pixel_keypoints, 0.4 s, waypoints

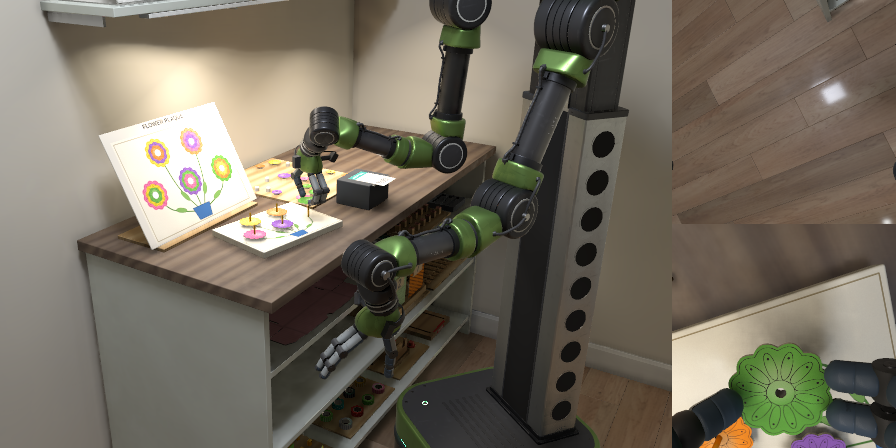R -73 -61 1891, -2 91 41, 56 35 -75, 42, tips 0 -30 129, 12 29 131, -12 29 131. L 40 276 1347, -35 87 35, 86 14 50, 126, tips 0 75 145, 12 -74 147, -12 -74 147. Base. Camera 1538, 1 -92 -39

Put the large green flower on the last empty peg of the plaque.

R472415506468474502476482508t500503499i500498500m500498500 L543638500 B500500500
